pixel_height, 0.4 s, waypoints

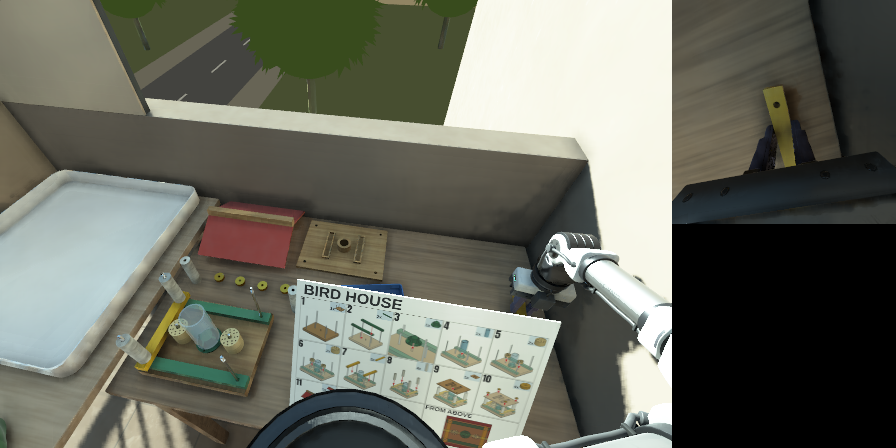R 444 682 361, 0 100 0, 96 0 -29, 21. Base. Camera 718, 0 73 68, 100 0 0

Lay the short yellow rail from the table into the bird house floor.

R531286128500500500479 B500500500
